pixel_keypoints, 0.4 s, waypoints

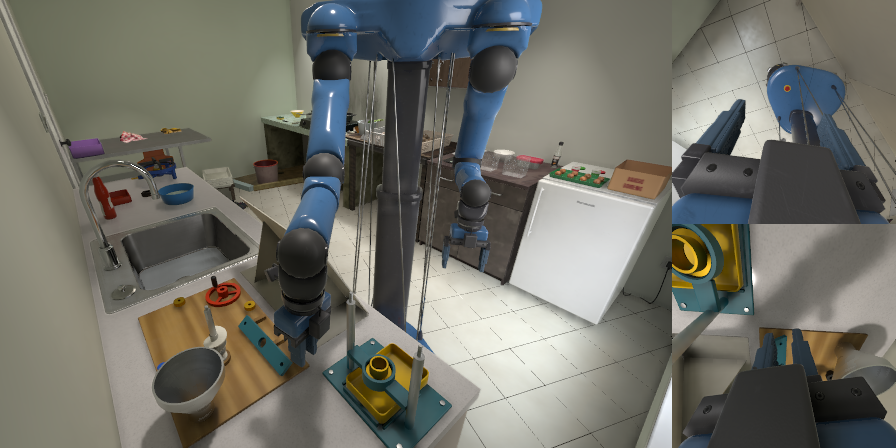R -59 236 590, -4 87 50, -59 38 -71, 22. L 380 122 957, -1 93 37, -98 -8 19, 94. Base. Camera 634, -2 -89 -46

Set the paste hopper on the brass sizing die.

R423613505442685480421698499 B500500500
